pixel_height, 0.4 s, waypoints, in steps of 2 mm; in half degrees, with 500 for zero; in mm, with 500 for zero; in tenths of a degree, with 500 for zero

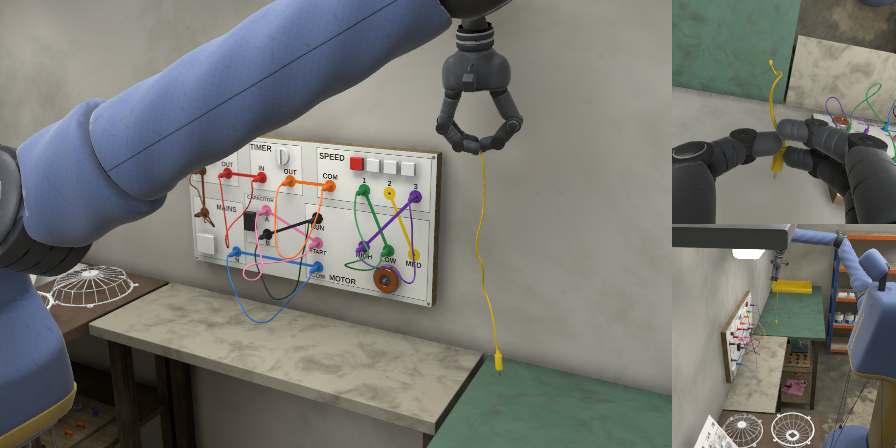R 243 223 1158, 11 98 19, -92 3 38, 0, tips 0 -13 159, 15 2 160, -15 10 161. Base. Camera 1526, 0 29 96, 100 1 0

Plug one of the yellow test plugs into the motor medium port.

R476148651t500504498i500497498m500496498 B500500500
